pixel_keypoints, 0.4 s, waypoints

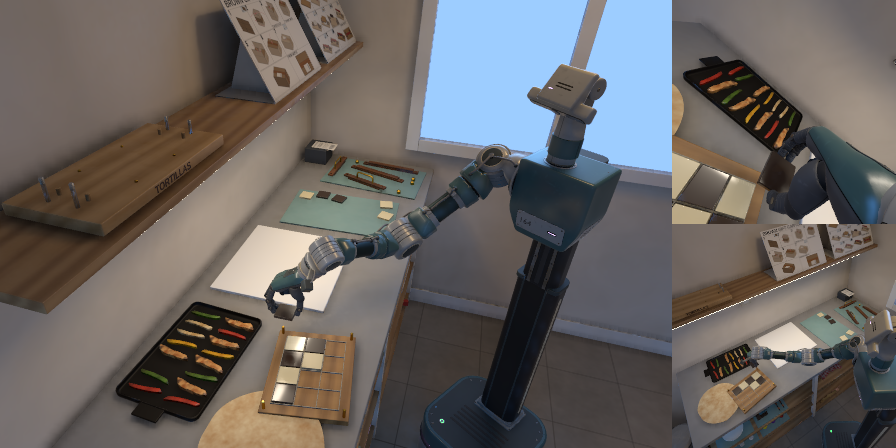R -135 229 1281, -4 85 53, -97 -16 19, 47, tips 15 15 124, 24 77 125, 6 77 125, -10 42 56, -22 42 51. Base. Camera 1009, 3 -84 -53

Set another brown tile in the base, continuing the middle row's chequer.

R448573501458628502440623499t501514498i499492499m500493498r500500500l500500500 B513539560
